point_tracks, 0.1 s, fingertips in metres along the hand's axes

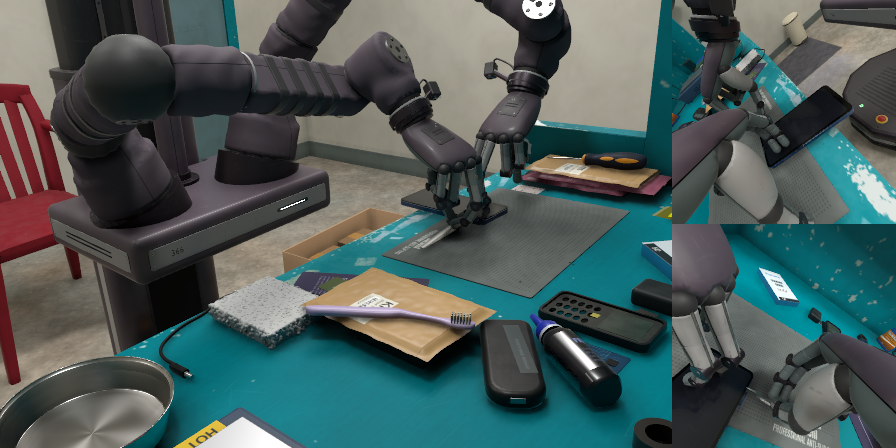R 176 -10 948, 13 91 40, 68 21 -70, 0, tips 15 37 138, 23 45 139, 7 48 140, -9 36 58, -23 36 52. L 269 -63 1053, 12 91 41, 72 -36 60, 87, tips 15 9 140, 24 -93 141, 6 -93 141, -9 -32 70, -22 -31 62. Camera 1136, -7 -93 -37
0: (449.7, 138.2, 0.900)
1: (448.7, 215.0, 0.955)
2: (459.7, 217.8, 0.941)
3 thumb: (0.015, 0.037, 0.138)
4 index: (0.023, 0.045, 0.139)
5 middle: (0.007, 0.048, 0.140)
6 ring: (-0.009, 0.036, 0.058)
7 little: (-0.023, 0.036, 0.052)
10: (498.2, 113.3, 1.004)
11: (517.0, 174.4, 1.085)
12: (480.2, 195.6, 1.021)
13 thumb: (0.015, 0.009, 0.140)
14 index: (0.024, -0.093, 0.141)
15 middle: (0.006, -0.093, 0.141)
16 ring: (-0.009, -0.032, 0.070)
17 little: (-0.022, -0.031, 0.062)

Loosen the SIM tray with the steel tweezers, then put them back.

0: (447.8, 139.4, 0.895)
1: (447.0, 216.6, 0.949)
2: (458.0, 219.4, 0.935)
3 thumb: (0.016, 0.048, 0.134)
4 index: (0.022, 0.041, 0.137)
5 middle: (0.006, 0.041, 0.136)
10: (497.0, 116.9, 1.005)
11: (516.7, 176.5, 1.088)
12: (479.4, 199.3, 1.024)
13 thumb: (0.015, 0.008, 0.140)
14 index: (0.024, -0.094, 0.141)
15 middle: (0.006, -0.095, 0.141)
